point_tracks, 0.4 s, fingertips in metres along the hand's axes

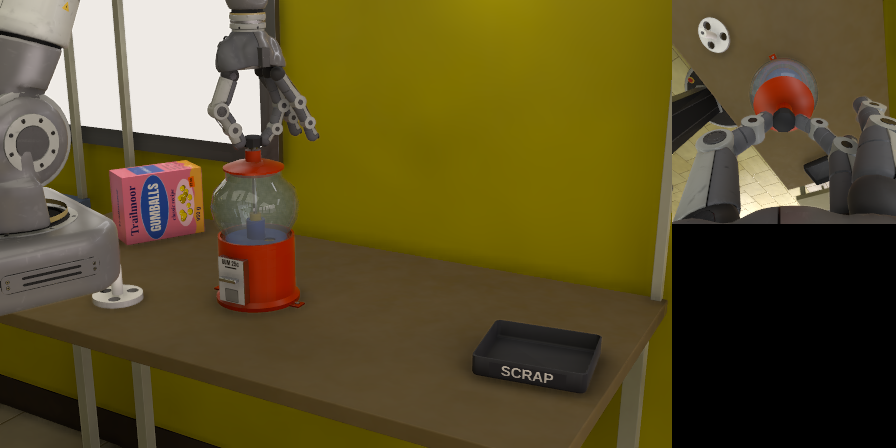R -143 -152 1532, 1 96 29, 86 -16 48, 26, tips 0 -26 175, 30 98 175, 0 23 178, -30 100 174. Camera 591, -1 -96 -29
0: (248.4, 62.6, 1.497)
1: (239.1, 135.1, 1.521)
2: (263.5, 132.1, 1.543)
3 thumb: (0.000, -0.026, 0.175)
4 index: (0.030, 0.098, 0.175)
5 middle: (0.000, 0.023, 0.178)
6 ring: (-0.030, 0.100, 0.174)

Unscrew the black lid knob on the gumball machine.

0: (248.3, 62.1, 1.497)
1: (248.3, 134.9, 1.517)
2: (254.2, 131.3, 1.546)
3 thumb: (0.000, -0.005, 0.168)
4 index: (0.030, 0.094, 0.177)
5 middle: (0.000, -0.008, 0.164)
6 ring: (-0.030, 0.098, 0.175)
